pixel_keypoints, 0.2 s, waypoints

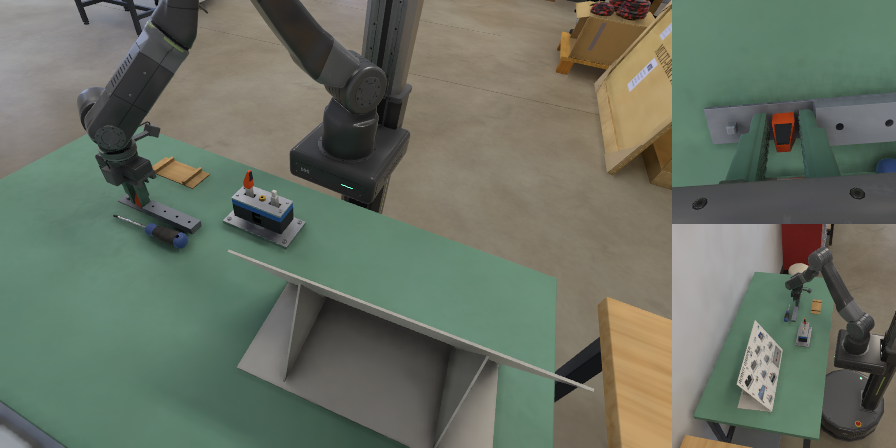R -461 -57 839, -7 70 71, 91 34 -25, 22. Base. Camera 612, 7 -70 -71

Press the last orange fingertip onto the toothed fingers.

R287400500302460496308465503 B500500500
